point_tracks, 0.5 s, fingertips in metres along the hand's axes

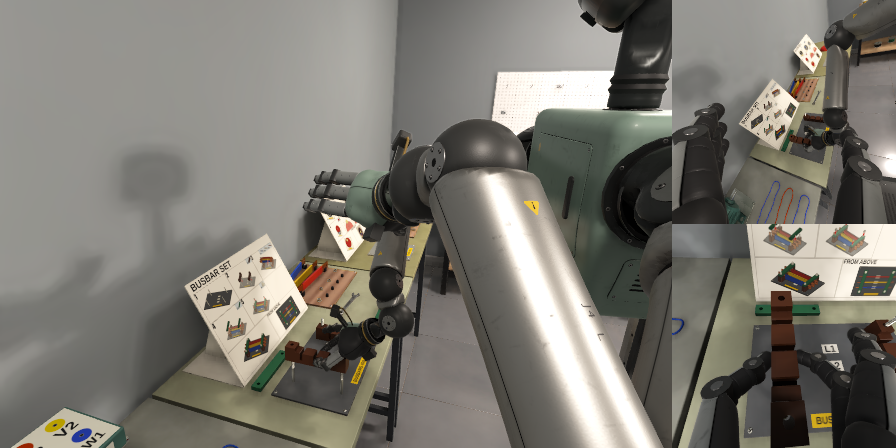R -35 326 958, -71 50 49, 32 -38 87, 21, tips 0 -20 144, 23 78 145, 0 18 146, -23 86 142. L 35 -20 607, -24 8 97, 90 39 19, 126, tips 0 76 145, 23 -74 147, 0 -74 147, -23 -74 147. Base. Camera 1548, 1 -95 -31
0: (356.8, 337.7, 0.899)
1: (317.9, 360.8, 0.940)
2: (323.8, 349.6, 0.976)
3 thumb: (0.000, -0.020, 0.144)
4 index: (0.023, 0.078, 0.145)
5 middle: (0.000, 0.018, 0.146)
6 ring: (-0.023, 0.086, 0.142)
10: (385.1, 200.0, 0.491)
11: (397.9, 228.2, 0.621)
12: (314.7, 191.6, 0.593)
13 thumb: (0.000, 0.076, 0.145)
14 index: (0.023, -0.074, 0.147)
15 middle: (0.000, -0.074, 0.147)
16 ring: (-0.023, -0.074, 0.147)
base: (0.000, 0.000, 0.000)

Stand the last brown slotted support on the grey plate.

0: (356.6, 340.8, 0.900)
1: (318.8, 361.7, 0.947)
2: (322.5, 354.5, 0.970)
3 thumb: (0.000, 0.009, 0.129)
5 middle: (0.000, -0.026, 0.117)
6 ring: (-0.023, 0.087, 0.142)
10: (385.0, 200.1, 0.491)
11: (397.8, 228.3, 0.621)
12: (314.6, 191.7, 0.593)
